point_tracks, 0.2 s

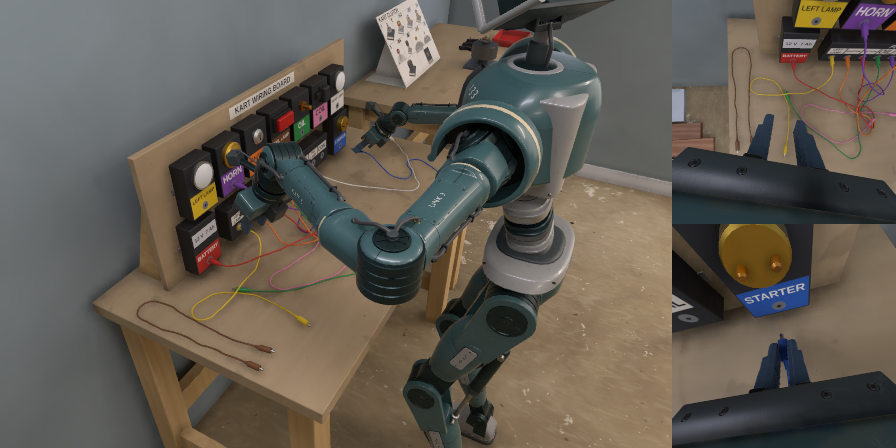R 76 -259 1765, -60 42 68, 47 -51 72, 11. L -165 -2 1033, -36 50 79, 69 -43 59, 28. Base. Camera 882, -1 -81 -59
0: (380.3, 128.2, 1.683)
1: (355.2, 149.0, 1.754)
2: (359.2, 145.4, 1.776)
10: (267.9, 189.0, 0.939)
11: (261.9, 217.2, 1.047)
12: (243.3, 227.4, 1.019)
base: (0.000, 0.000, 0.000)

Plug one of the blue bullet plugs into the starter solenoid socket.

0: (375.2, 128.1, 1.691)
1: (351.2, 148.1, 1.766)
2: (353.8, 145.7, 1.781)
10: (268.0, 189.0, 0.939)
11: (262.0, 217.2, 1.047)
12: (243.4, 227.4, 1.019)
